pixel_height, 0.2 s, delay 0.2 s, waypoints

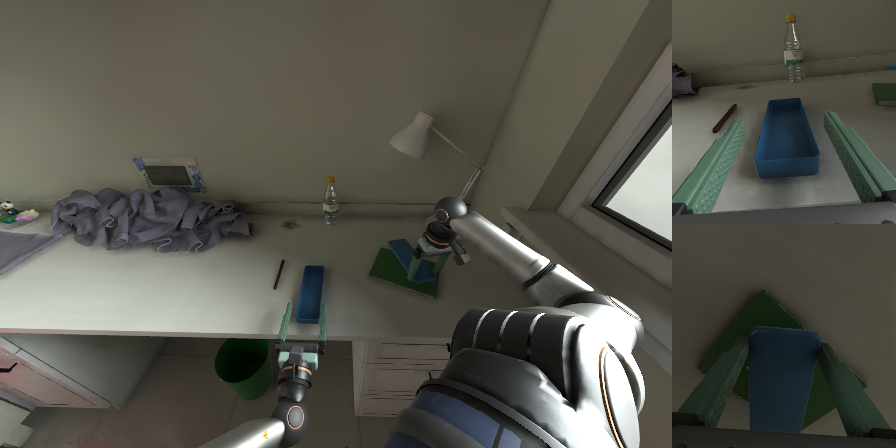R 257 501 451, -2 100 6, -98 -1 -22, 70. L -76 520 351, 4 0 100, 100 0 -4, 80. Camera 569, 0 58 82, 100 0 0

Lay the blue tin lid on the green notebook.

R422274067499500500490 L281316089500499500500
